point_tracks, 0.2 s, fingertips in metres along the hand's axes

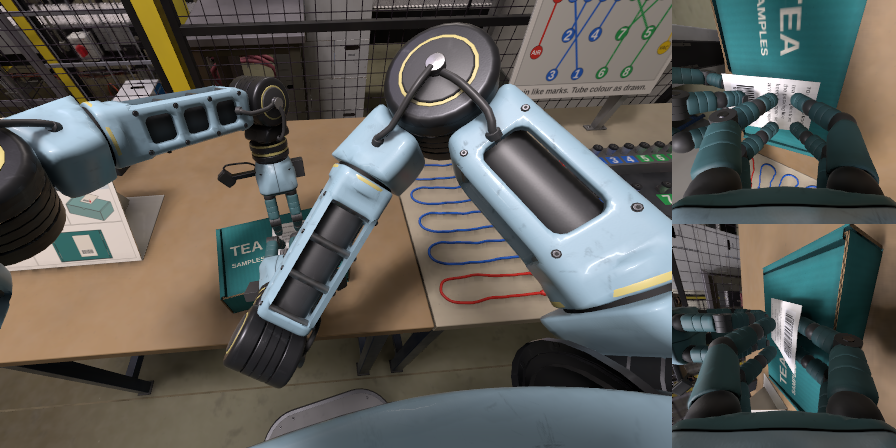R -77 52 516, -1 -35 93, 17 92 35, 18, tips 19 -16 131, 19 18 131, -19 16 131, -19 -16 131. L -94 -2 552, 9 81 58, -27 -55 79, 12, tips 19 14 131, 19 -14 131, -19 -14 131, -19 15 131. Base. Camera 564, 0 -58 -81
0: (280.9, 290.7, 0.404)
1: (289.9, 242.7, 0.509)
2: (294.4, 261.3, 0.522)
3 thumb: (0.019, -0.016, 0.131)
4 index: (0.019, 0.018, 0.131)
5 middle: (-0.019, 0.016, 0.131)
6 ring: (-0.019, -0.016, 0.131)
10: (272.5, 163.6, 0.482)
11: (284.9, 217.3, 0.565)
12: (287.1, 226.5, 0.539)
13 thumb: (0.019, 0.014, 0.131)
14 index: (0.019, -0.014, 0.131)
15 middle: (-0.019, -0.014, 0.131)
16 ring: (-0.019, 0.015, 0.131)
base: (0.000, 0.000, 0.000)

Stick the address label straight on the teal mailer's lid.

0: (282.5, 289.7, 0.405)
1: (289.5, 242.2, 0.510)
2: (294.4, 260.7, 0.524)
4 index: (0.019, 0.018, 0.132)
10: (272.5, 163.7, 0.482)
11: (284.9, 217.3, 0.565)
12: (287.1, 226.6, 0.539)
13 thumb: (0.019, 0.015, 0.132)
